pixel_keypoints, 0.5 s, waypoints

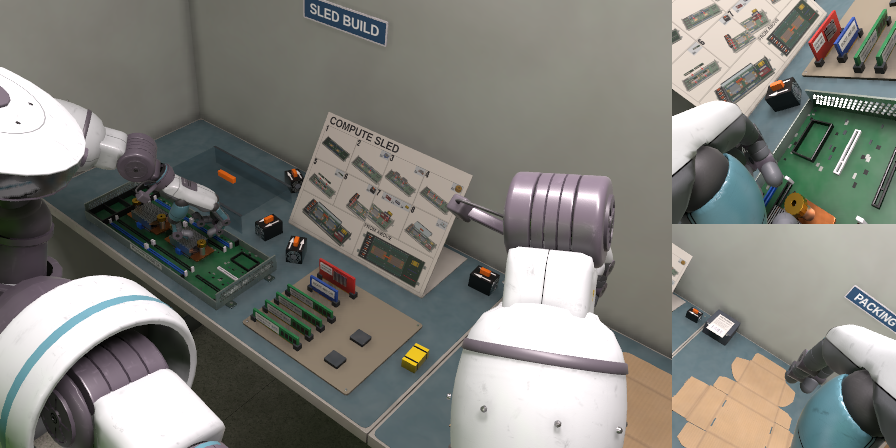R 252 113 857, -2 80 60, 67 -44 61, 119, tips 21 -14 152, 30 130 154, 6 130 155. L -320 30 1724, -3 79 61, -96 13 -23, 16, tips 24 -33 133, 26 -84 135, 9 -55 92. Base. Camera 1133, 2 -80 -60

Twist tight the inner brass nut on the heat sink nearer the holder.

R734522499t500500500i500500500 L337420516333487513350479518t501501500i500500500m500500500 B500500500
